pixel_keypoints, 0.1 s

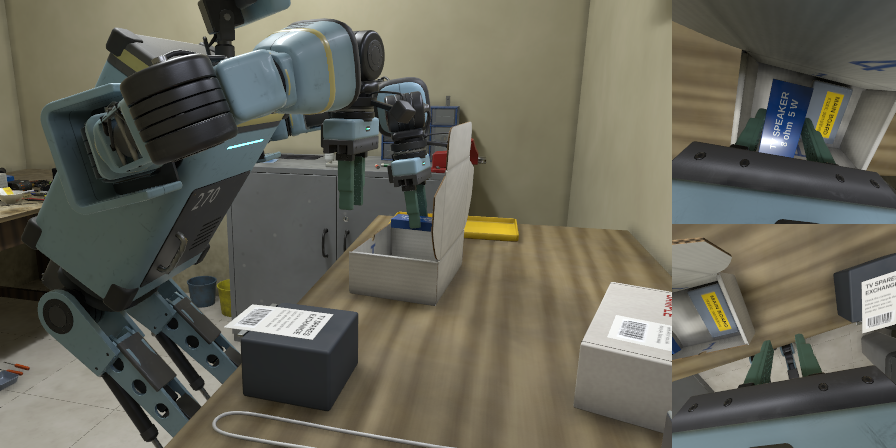R 23 -37 830, -1 97 22, -38 20 -90, 32. L 162 -10 1074, 15 97 16, -39 21 -90, 49. Base. Camera 353, 0 -97 -24

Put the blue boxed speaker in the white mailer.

L572426508577521512584510504
